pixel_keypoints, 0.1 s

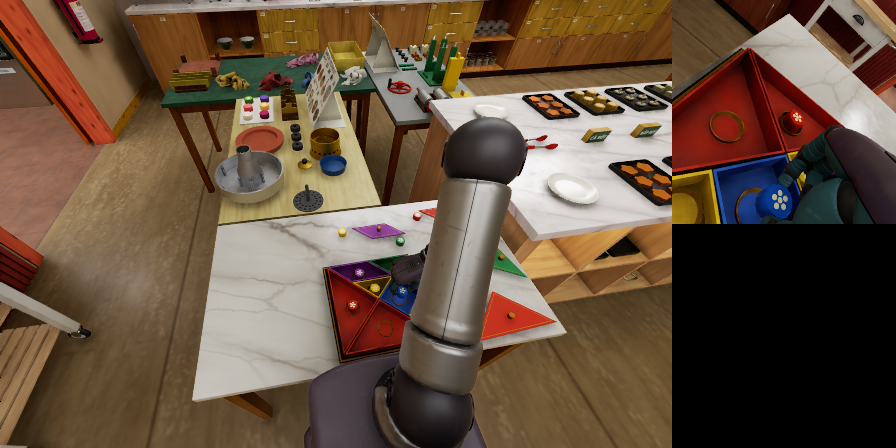R 195 196 816, 0 64 76, -98 15 -13, 16, tips 15 24 125, 15 67 125, 7 43 68, -10 41 61, -22 40 55. Base. Camera 825, 0 -65 -76

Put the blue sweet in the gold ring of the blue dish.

R571573523566602520560603522t501507499i501494499m500500501r500500500l500500500 B500500500
